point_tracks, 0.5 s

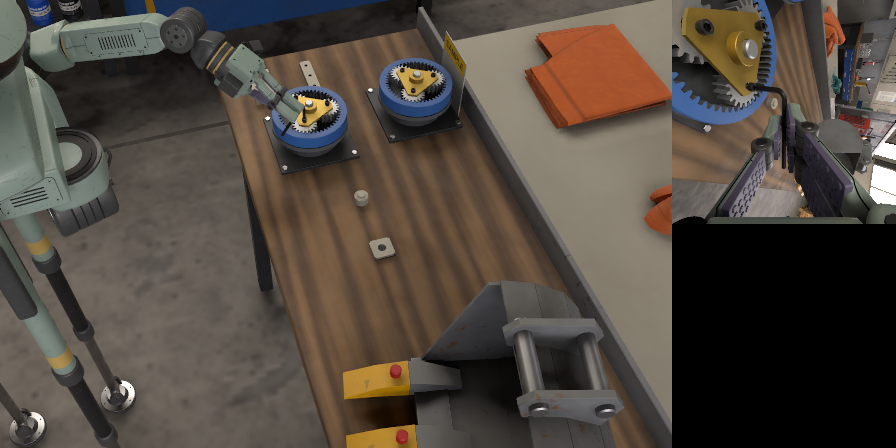R -87 -213 1491, 79 59 17, 46 -37 -81, 5. Base. Camera 1181, 0 -62 -79
0: (238.0, 71.4, 1.470)
1: (286.6, 114.0, 1.501)
2: (292.0, 107.6, 1.481)
base: (0.000, 0.000, 0.000)

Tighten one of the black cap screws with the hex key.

0: (240.1, 69.2, 1.483)
1: (286.0, 114.5, 1.506)
2: (290.0, 109.7, 1.489)
